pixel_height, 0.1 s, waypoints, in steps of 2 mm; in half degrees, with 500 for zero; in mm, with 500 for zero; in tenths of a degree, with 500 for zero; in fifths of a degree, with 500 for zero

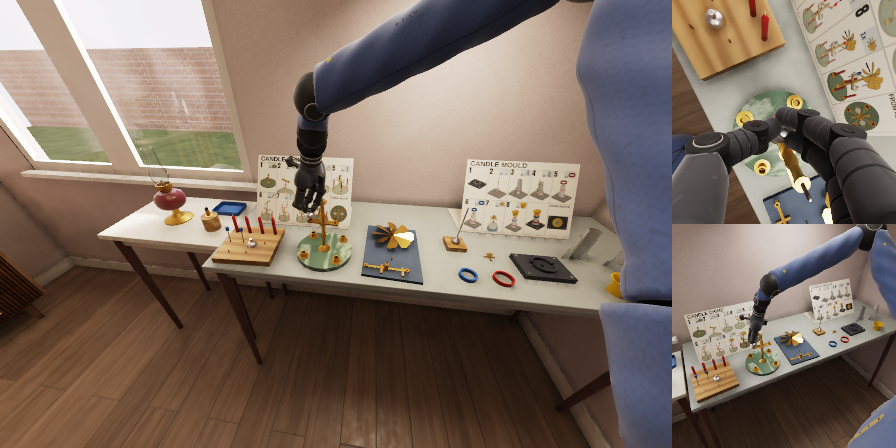R -94 379 655, -13 96 26, 56 -14 82, 0, tips 0 -14 176, 15 0 175, -15 11 179. Base. Head -7 34. Camera 1375, 0 57 82, 100 0 0

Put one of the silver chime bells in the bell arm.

R307207495t500509496i500499500m500488495 B500500500
